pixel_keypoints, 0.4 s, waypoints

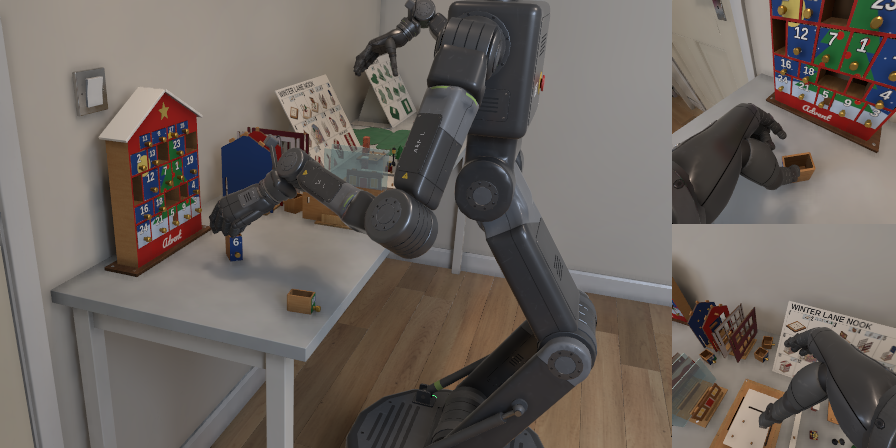R 117 -446 1893, -20 97 -14, -94 -15 32, 96, tips 15 -12 123, 21 106 124, 4 106 125, -13 107 122, -28 104 102. L -230 5 1399, -32 57 76, 87 -15 47, 27, tips 14 -18 125, 15 -76 126, 7 -44 74, -10 -40 66, -21 -39 59. Base. Camera 587, 3 -93 -35

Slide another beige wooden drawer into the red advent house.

R546214500 L405451499407499499389503504t500500500i500500500m500501499r500500500l500500500 B500500500
